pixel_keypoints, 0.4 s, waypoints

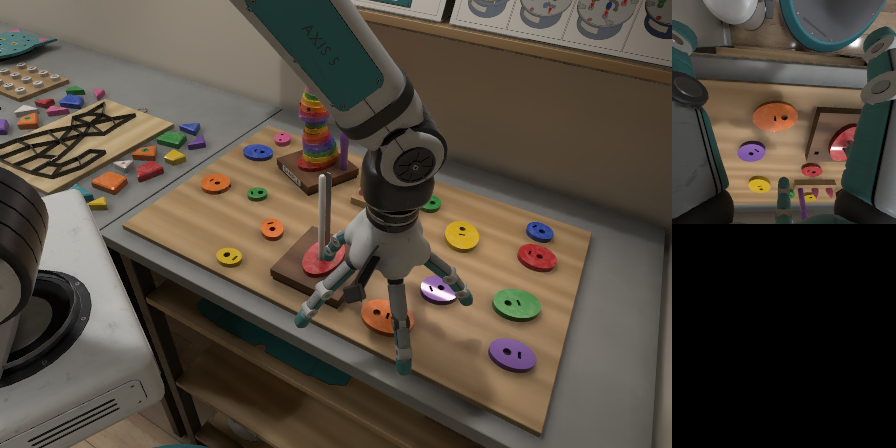R 59 94 642, -3 70 72, -17 -71 68, 158, tips 0 -118 127, 110 -36 131, 56 77 144, -56 77 144, -110 -36 131. Base. Camera 570, 3 -76 -65

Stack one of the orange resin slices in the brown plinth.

R544571473520748466553585475t500500500i502499498m501500500r501499500l498499498 B500500500
